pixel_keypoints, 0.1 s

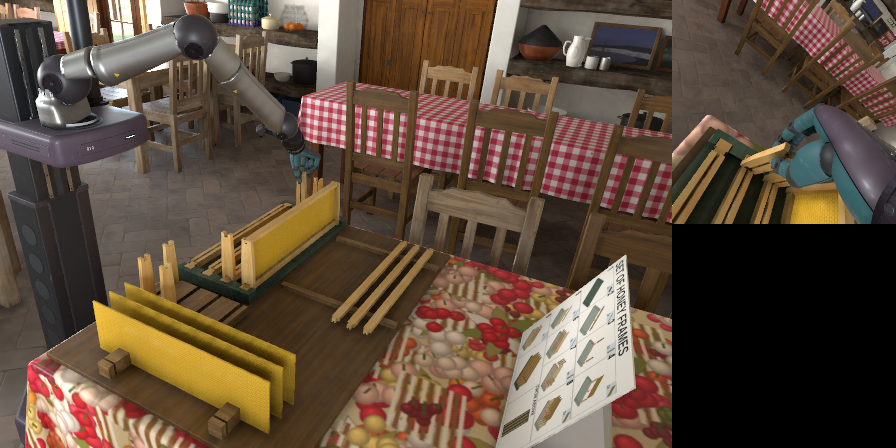R -107 -144 1631, -3 87 49, 48 -42 77, 5, tips 16 36 124, 23 56 125, 7 55 125, -10 43 56, -22 42 51. Base. Camera 1526, 5 -89 -45

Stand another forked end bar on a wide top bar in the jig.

R465380504464435506466433501t503517494i498491496m499492496r500500500l501499500 B500500500
